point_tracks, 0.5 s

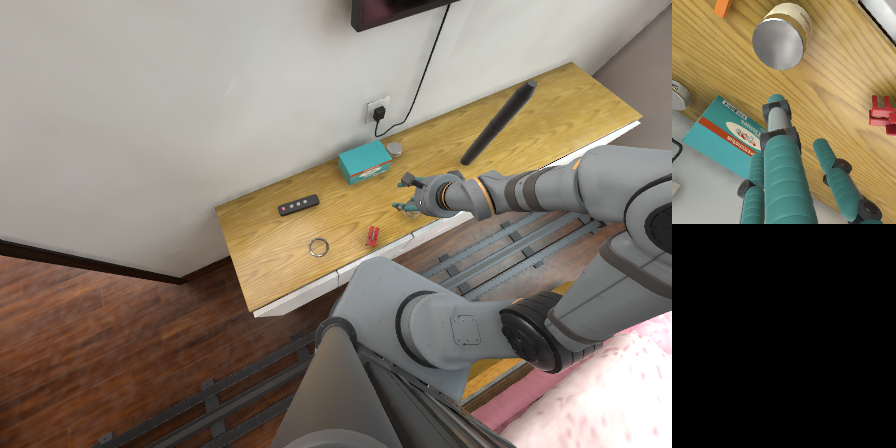R 211 -85 694, -20 -12 97, 27 95 17, 58. Base. Camera 1293, 0 -36 -93
0: (426.3, 195.4, 0.577)
1: (400.3, 183.1, 0.687)
2: (405.8, 207.6, 0.700)
base: (0.000, 0.000, 0.000)

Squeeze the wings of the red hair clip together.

0: (399.0, 205.9, 0.563)
1: (376.4, 205.8, 0.684)
2: (388.8, 228.4, 0.674)
